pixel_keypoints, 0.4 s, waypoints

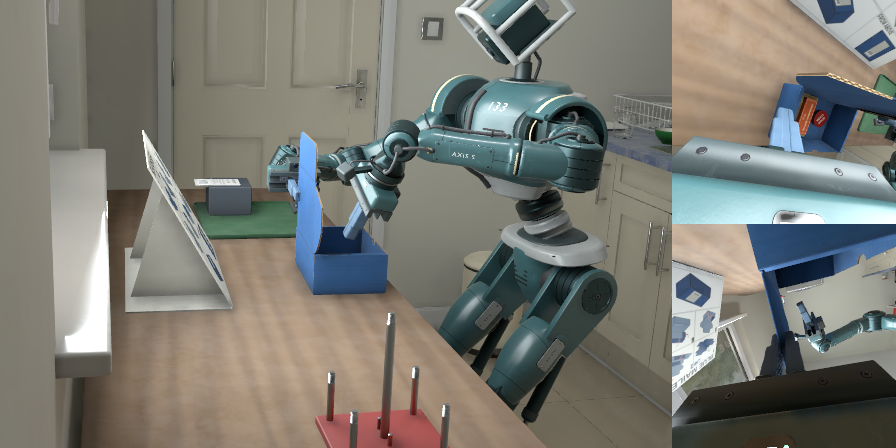R -73 -61 1931, 21 39 -90, 98 -1 22, 6. L 28 14 1717, -42 76 50, -25 -62 74, 0. Base. Camera 1376, 4 -97 -25

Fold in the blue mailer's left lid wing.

R455425500459455500469455500 L515432456488487473492504474 B500500500
